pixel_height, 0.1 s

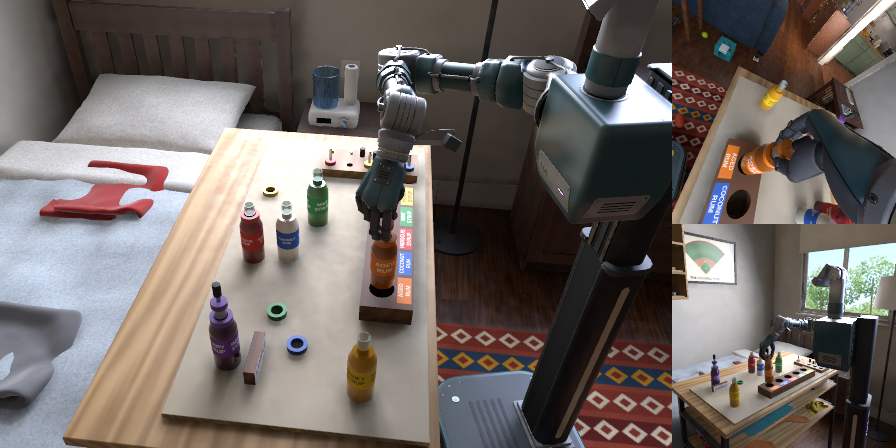R 107 706 858, 3 100 7, -41 8 -91, 15, tips 14 32 124, 23 61 125, 6 62 125, -10 43 56, -22 42 51. Base. Camera 934, 1 63 78, 100 -2 0

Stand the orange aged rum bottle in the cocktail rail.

R385232219500500500485t503518494i499490497m500492497r500500500l500500500 B500500500
